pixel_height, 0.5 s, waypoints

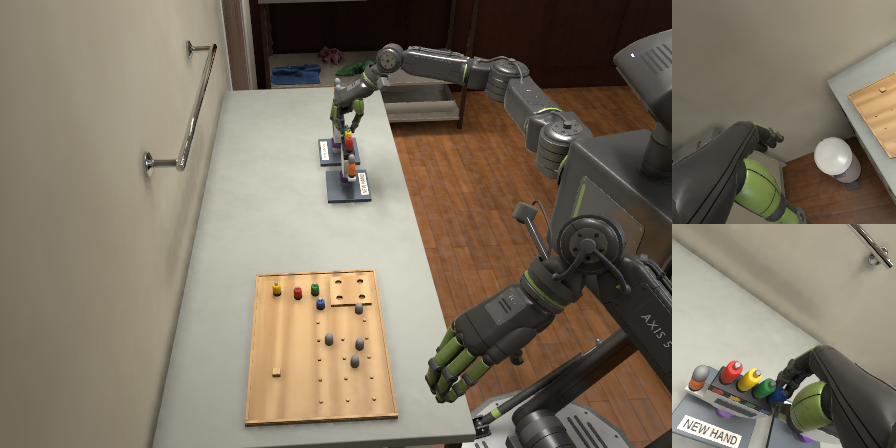R 22 778 1436, -3 100 -1, -100 -3 4, 9, tips 14 35 124, 24 59 125, 6 58 124, -10 43 56, -22 42 51. L 173 613 490, 0 100 0, 96 0 28, 96, tips 15 12 123, 21 -106 124, 4 -106 125, -13 -107 122, -28 -104 102. Base. Camera 949, -1 61 79, 100 1 0

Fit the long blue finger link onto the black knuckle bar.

R348133153501500498491t504527488i498486495m500490495r499499500l501499500 L476368336 B500500500
